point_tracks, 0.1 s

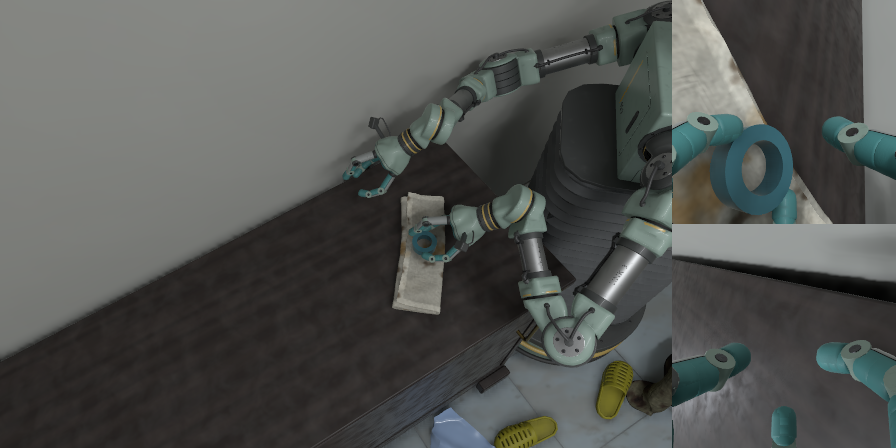R 51 -109 1211, -74 49 47, 64 28 72, 50, tips 0 -33 147, 29 16 147, -29 17 147. L 204 34 1154, -78 30 55, -63 -43 -65, 60, tips 0 37 146, 34 -19 147, -33 -19 147. Camera 1908, -9 -52 -85
0: (394.0, 151.9, 1.155)
1: (346.7, 173.9, 1.186)
2: (364.0, 183.7, 1.236)
3: (0.000, -0.033, 0.147)
4: (0.029, 0.016, 0.147)
5: (-0.029, 0.017, 0.147)
10: (468.9, 222.3, 1.087)
11: (412.7, 230.3, 1.128)
12: (430.1, 244.1, 1.180)
13: (0.000, 0.037, 0.146)
14: (0.034, -0.019, 0.147)
15: (-0.033, -0.019, 0.147)

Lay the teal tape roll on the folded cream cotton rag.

0: (393.9, 151.9, 1.155)
1: (346.6, 173.9, 1.186)
2: (363.9, 183.7, 1.236)
3: (0.000, -0.033, 0.146)
4: (0.028, 0.017, 0.147)
5: (-0.028, 0.016, 0.146)
10: (467.9, 226.5, 1.103)
11: (414.2, 235.6, 1.149)
12: (428.1, 246.5, 1.191)
14: (0.013, -0.016, 0.142)
15: (-0.014, -0.017, 0.142)
